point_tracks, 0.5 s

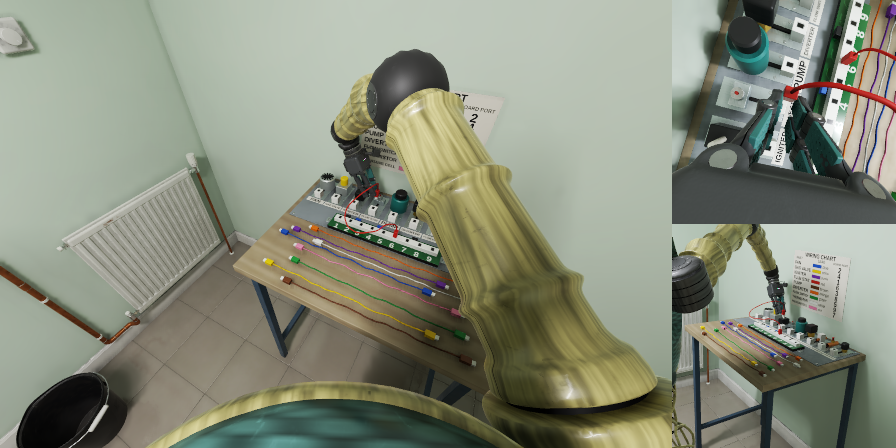R 123 -122 952, 42 78 46, -46 62 -64, 15. Base. Camera 684, 0 -72 -69
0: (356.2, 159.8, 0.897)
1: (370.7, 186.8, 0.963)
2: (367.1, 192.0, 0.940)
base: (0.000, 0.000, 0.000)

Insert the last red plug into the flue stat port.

0: (356.2, 160.8, 0.900)
1: (370.2, 188.2, 0.963)
2: (367.4, 192.2, 0.946)
